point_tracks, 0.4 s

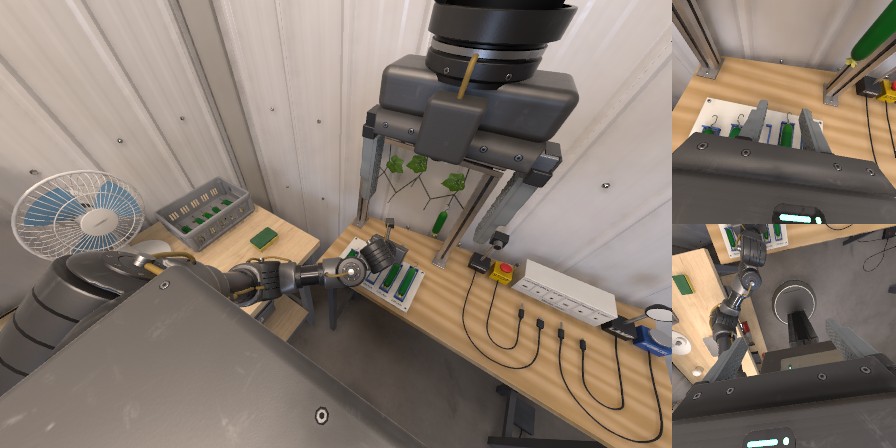R 90 -19 234, 0 67 74, 85 39 -35, 110. L 201 70 773, 44 -7 89, 83 42 -38, 45. Base. Camera 781, 0 -68 -74
0: (473.7, 69.3, 0.146)
1: (365.3, 184.6, 0.257)
2: (489.3, 229.5, 0.211)
10: (384.7, 249.2, 0.666)
11: (402.1, 247.5, 0.761)
12: (384.7, 239.1, 0.786)
base: (0.000, 0.000, 0.000)

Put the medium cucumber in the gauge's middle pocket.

0: (475.2, 69.3, 0.146)
1: (366.1, 184.5, 0.257)
2: (490.2, 229.5, 0.211)
10: (412.6, 252.6, 0.632)
11: (431.9, 241.4, 0.714)
12: (412.5, 232.6, 0.739)
